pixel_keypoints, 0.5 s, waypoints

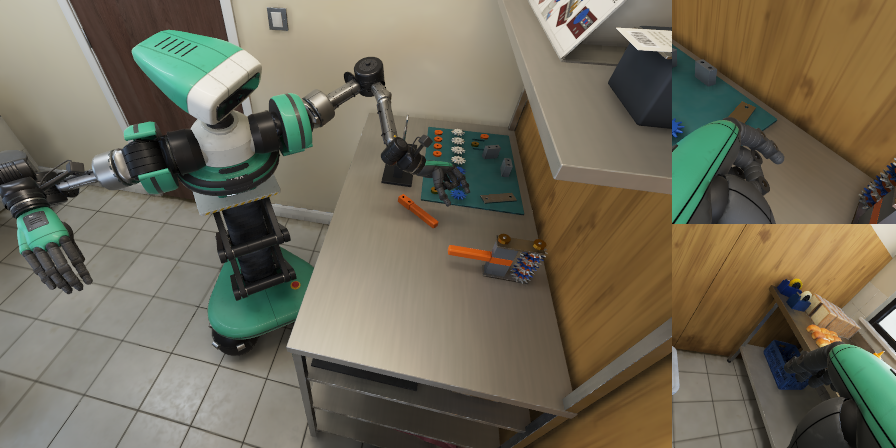R -517 91 707, 21 83 51, 60 30 -74, 96, tips 15 -12 123, 21 106 124, 4 106 125, -13 107 122, -28 104 102. L 346 -82 994, 50 87 -2, -78 44 -45, 49, tips 15 -3 124, 15 -90 126, 6 -44 75, -10 -40 66, -21 -39 60. Base. Camera 815, -1 -70 -71

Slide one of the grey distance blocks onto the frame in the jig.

L626376594642431616648413626t500500500i500500500m500500500r500500500l500500500 B500500500
